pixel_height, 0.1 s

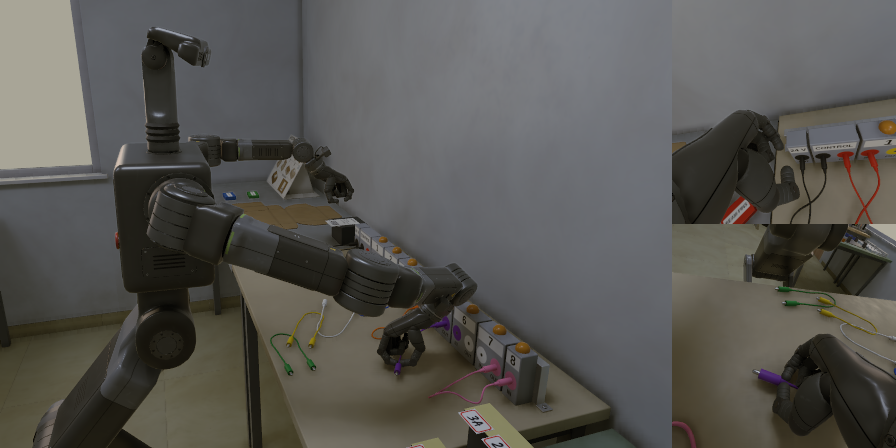R 139 642 995, -8 96 -26, -96 1 29, 0, tips 18 37 105, 19 54 107, 7 43 66, -10 41 59, -21 40 53. L 21 459 1682, 20 95 -25, -78 0 -63, 12, tips 17 -28 107, 18 -66 107, 6 -44 74, -10 -40 66, -21 -39 60. Base. Camera 652, 0 30 95, 100 -1 0

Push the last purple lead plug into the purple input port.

R399360024499528497500t500503499i500497498m500500499r500500499l500500499 L340203193500500500501t500500500i500500500m499500500r500500499l500500500 B500500500
